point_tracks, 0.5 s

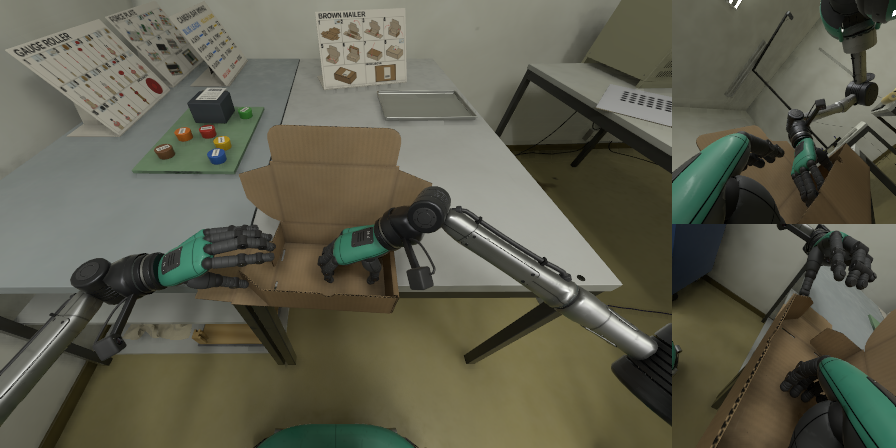R 30 109 502, 0 66 76, -99 -8 6, 66, tips 15 7 124, 21 87 125, 4 88 125, -13 90 122, -28 92 108. L -142 78 426, 80 17 57, -55 56 61, 96, tips 16 13 123, 21 -104 125, 4 -106 126, -13 -107 122, -28 -105 102. Base. Head 0 34. Camera 1186, 0 -66 -75
0: (353.0, 241.1, 0.412)
1: (371.0, 278.6, 0.499)
2: (328.5, 274.7, 0.505)
3: (0.015, 0.007, 0.124)
4: (0.021, 0.087, 0.125)
5: (0.004, 0.088, 0.125)
6: (-0.013, 0.090, 0.122)
7: (-0.028, 0.092, 0.108)
10: (170.0, 262.6, 0.358)
11: (241.7, 282.4, 0.461)
12: (265.5, 251.8, 0.390)
13: (0.016, 0.013, 0.123)
14: (0.021, -0.104, 0.125)
15: (0.004, -0.106, 0.126)
16: (-0.013, -0.107, 0.122)
17: (-0.028, -0.105, 0.102)
base: (0.000, 0.000, 0.000)
head: (-0.002, 0.601)

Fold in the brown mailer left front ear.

0: (353.3, 244.5, 0.419)
1: (371.8, 281.3, 0.506)
2: (329.1, 277.5, 0.512)
3: (0.015, 0.006, 0.125)
4: (0.021, 0.089, 0.125)
5: (0.004, 0.089, 0.125)
6: (-0.013, 0.090, 0.121)
7: (-0.028, 0.092, 0.109)
10: (224.0, 248.3, 0.389)
11: (284.6, 276.9, 0.477)
12: (308.7, 254.7, 0.390)
13: (0.015, 0.012, 0.123)
14: (0.021, -0.106, 0.125)
17: (-0.028, -0.104, 0.103)
